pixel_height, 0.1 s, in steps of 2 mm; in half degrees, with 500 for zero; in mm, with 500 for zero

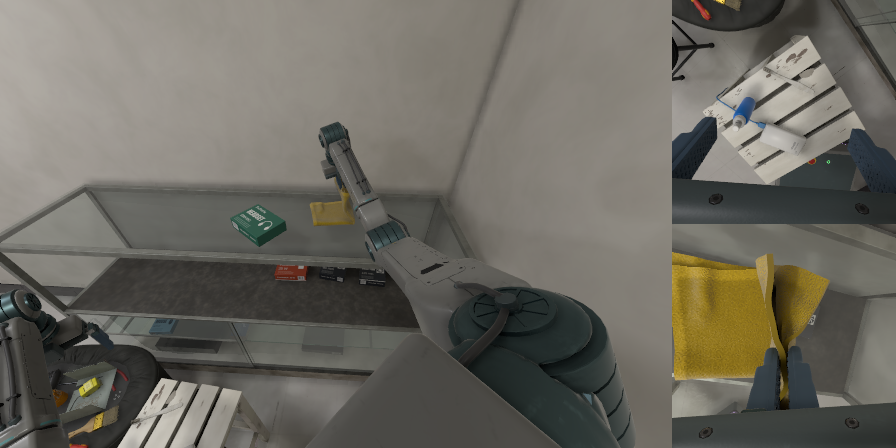R 25 445 787, 16 95 27, 94 -23 24, 6. L -625 626 251, 0 100 0, 75 0 67, 110. Camera 1617, 0 62 78, 100 0 0

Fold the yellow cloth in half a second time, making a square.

R336186585504496495499 L077360495500500500500
